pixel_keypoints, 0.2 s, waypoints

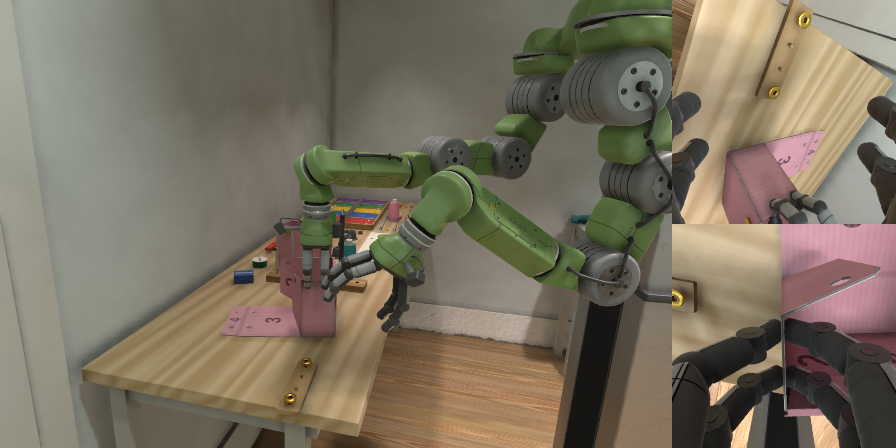R -44 129 943, -2 97 24, -3 -24 97, 0, tips 18 -6 145, 18 5 146, -18 5 145, -18 -6 145. L 39 143 758, -58 76 28, -80 -48 -36, 111, tips 19 63 147, 18 -64 147, -18 -64 147, -18 64 147. Base. Camera 487, 2 -97 -25

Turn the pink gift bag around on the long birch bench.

R488505514487585514486580513t500528481i500459467m500460469r500539470 L563543500493597503547638498t500494500i500504500m500503500r500496500 B500500500
